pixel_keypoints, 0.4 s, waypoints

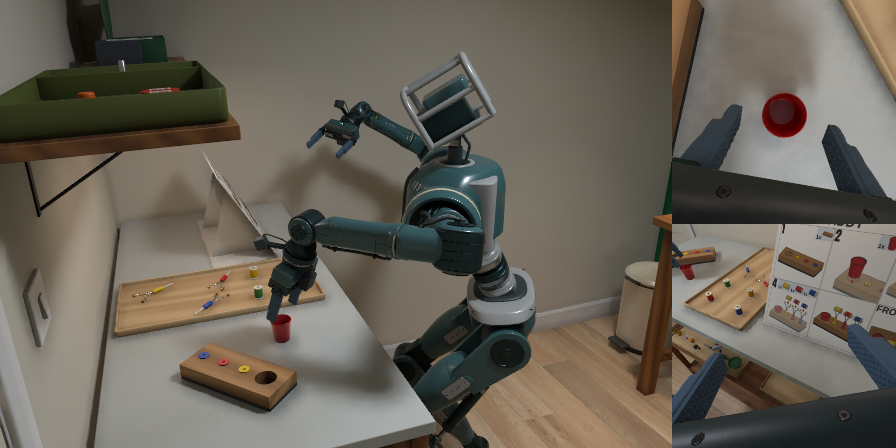R -37 -241 1825, -58 66 -48, -79 -33 51, 110. L -114 179 1225, -28 83 49, 47 -33 82, 75. Base. Camera 1536, -4 -93 -36

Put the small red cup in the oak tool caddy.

R509355500 L457576515454628509433654519 B500500500
